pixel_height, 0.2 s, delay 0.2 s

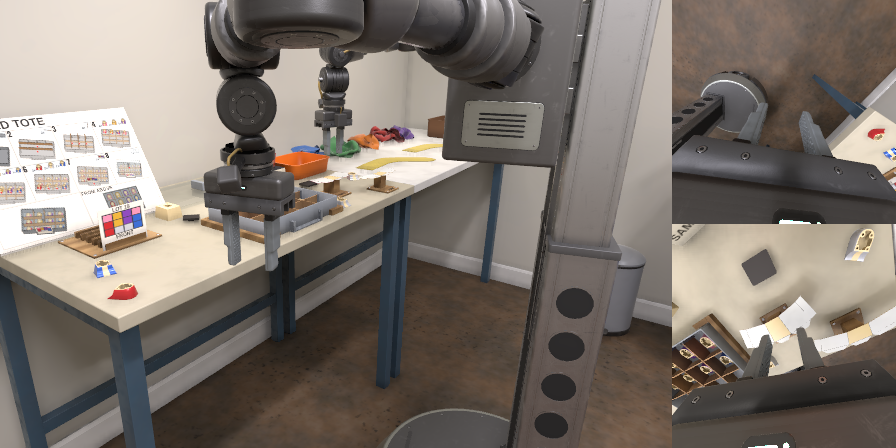R -5 294 1517, 0 100 0, 78 0 62, 36. L -111 274 633, 0 100 0, -95 0 32, 46. Base. Camera 425, 0 33 94, 100 -1 0

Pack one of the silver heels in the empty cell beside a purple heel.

R332149132 L252257152 B500500388
